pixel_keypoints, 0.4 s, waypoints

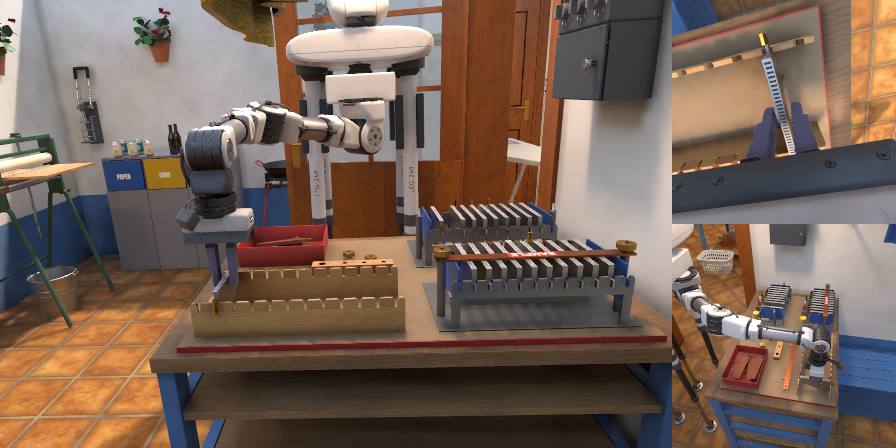R -193 96 778, 5 96 28, -100 4 5, 18. Base. Camera 391, -5 -96 -29

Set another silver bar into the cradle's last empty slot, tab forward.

R381481500395580500384580499 B500500500
